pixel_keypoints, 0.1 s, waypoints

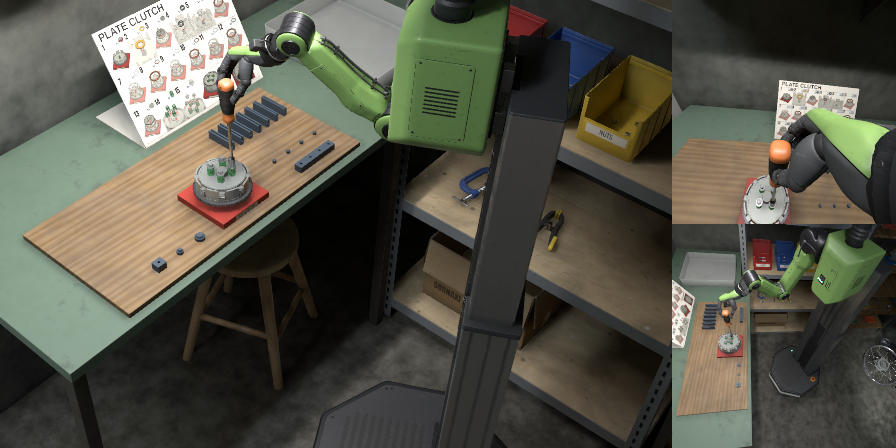R -225 -277 1960, -40 80 44, -55 -59 59, 24, tips 14 26 124, 24 66 126, 5 64 125, -10 43 55. Base. Camera 2317, 4 -73 -69

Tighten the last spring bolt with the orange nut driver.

R424236507396310503390299499t507532487i497481493m500487495r500500500 B500500500
